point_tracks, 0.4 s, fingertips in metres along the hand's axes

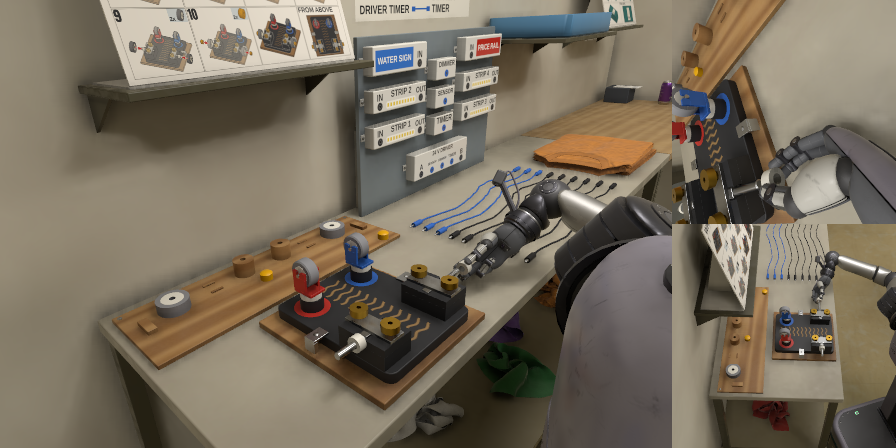R 217 69 754, -70 33 -63, -31 66 69, 14, tips 13 26 104, 20 52 105, 5 53 105, -9 36 47. Base. Camera 426, -5 -91 -40
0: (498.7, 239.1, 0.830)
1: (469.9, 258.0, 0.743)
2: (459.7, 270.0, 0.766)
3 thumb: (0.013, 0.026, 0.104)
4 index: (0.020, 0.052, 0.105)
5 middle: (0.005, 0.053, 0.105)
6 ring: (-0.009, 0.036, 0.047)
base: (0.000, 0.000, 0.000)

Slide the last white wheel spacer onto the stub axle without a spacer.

0: (496.0, 239.6, 0.818)
1: (463.0, 261.6, 0.737)
2: (457.1, 268.9, 0.751)
3 thumb: (0.014, 0.038, 0.101)
4 index: (0.019, 0.046, 0.103)
5 middle: (0.005, 0.047, 0.102)
